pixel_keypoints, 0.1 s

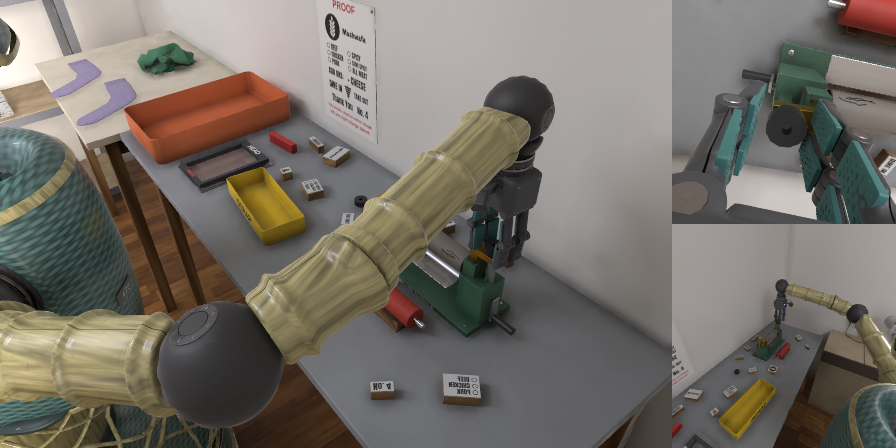R 251 32 823, 6 78 62, -49 -52 70, 41. Camera 722, -6 -79 -61

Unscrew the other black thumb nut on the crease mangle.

R668435501669546500646512503
